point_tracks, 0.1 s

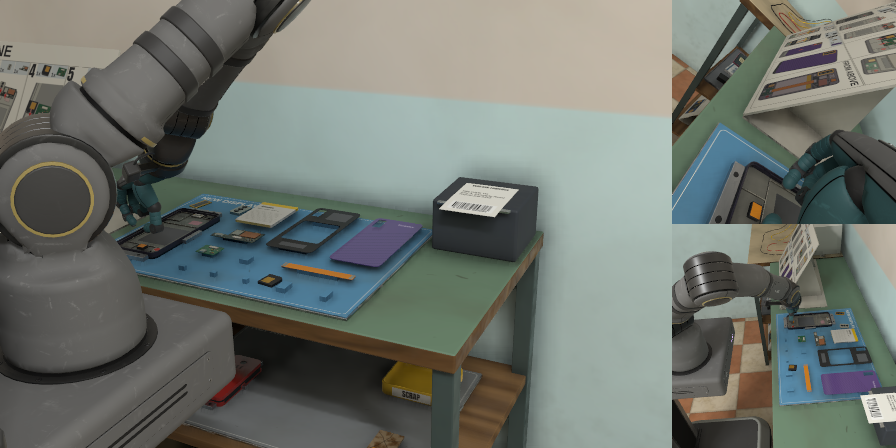R -274 8 1156, 1 93 38, -72 -26 65, 15, tips 14 19 90, 14 57 92, 5 36 63. Base. Camera 1278, -3 -93 -36
0: (131.1, 147.0, 1.111)
1: (147.1, 232.2, 1.145)
2: (133.1, 225.7, 1.168)
3: (0.014, 0.019, 0.090)
4: (0.014, 0.057, 0.092)
5: (0.005, 0.036, 0.063)
base: (0.000, 0.000, 0.000)

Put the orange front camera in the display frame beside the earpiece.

0: (131.5, 148.7, 1.112)
1: (146.2, 232.8, 1.150)
2: (133.1, 227.9, 1.166)
3: (0.014, 0.024, 0.090)
4: (0.015, 0.054, 0.092)
